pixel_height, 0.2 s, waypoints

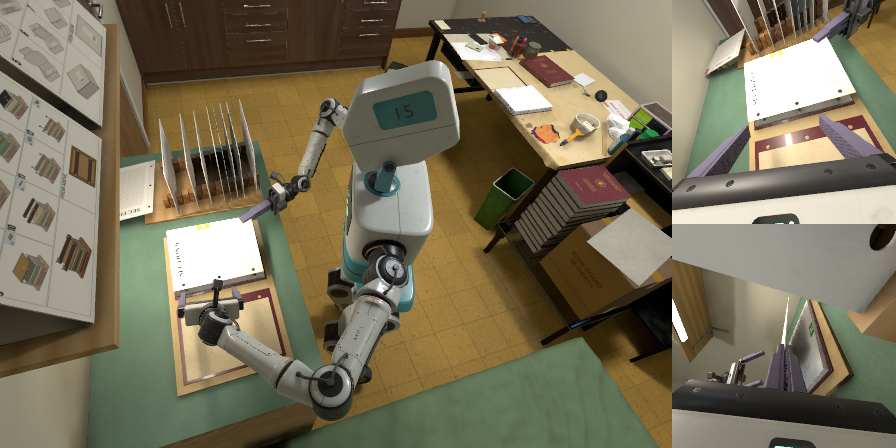R -200 1069 774, -73 5 -69, -4 99 12, 2. L -252 1029 468, -29 71 64, 95 16 26, 128. Base. Camera 1151, 9 80 59, 99 -12 0

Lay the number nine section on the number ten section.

R243220070500500500499 L208293122500500500500 B500500500
